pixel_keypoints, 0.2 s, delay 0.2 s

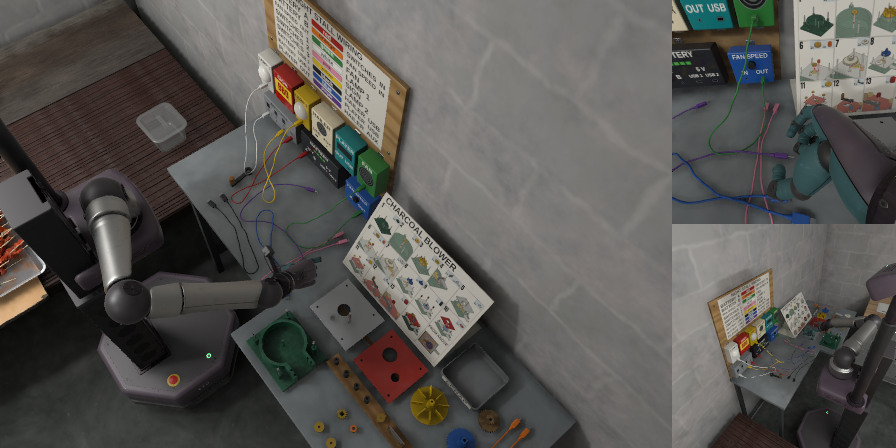R -109 114 1713, -18 -11 98, 96 -24 15, 26, tips 17 19 107, 16 76 108, 6 44 74, -10 40 66, -21 39 60. Base. Camera 1634, 1 -50 -87

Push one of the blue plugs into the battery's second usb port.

R456571502454558505466559500t500504500i501491500r500500500l500500500 B500500500
